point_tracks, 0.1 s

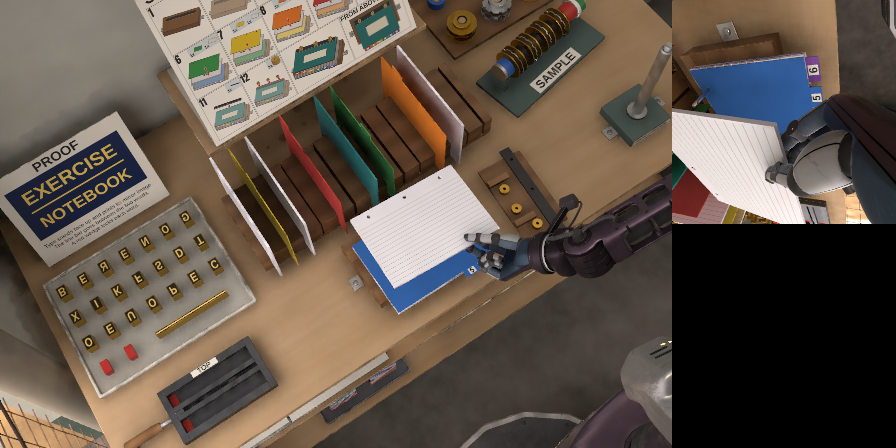R 220 26 1349, -93 -28 22, 6 48 88, 0, tips 13 34 104, 21 44 105, 6 45 105, -9 36 47, -18 35 43. Base. Camera 1413, -9 -38 -92
0: (542.3, 260.5, 1.323)
1: (470.2, 236.0, 1.341)
2: (469.2, 241.6, 1.358)
3: (0.013, 0.034, 0.104)
4: (0.021, 0.044, 0.105)
5: (0.006, 0.045, 0.105)
6: (-0.009, 0.036, 0.047)
7: (-0.018, 0.035, 0.043)
base: (0.000, 0.000, 0.000)

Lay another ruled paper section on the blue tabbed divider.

0: (540.8, 268.0, 1.347)
1: (469.4, 245.5, 1.363)
2: (468.4, 250.6, 1.380)
3: (0.018, 0.071, 0.081)
4: (0.014, 0.024, 0.094)
5: (0.003, 0.027, 0.094)
6: (-0.009, 0.035, 0.047)
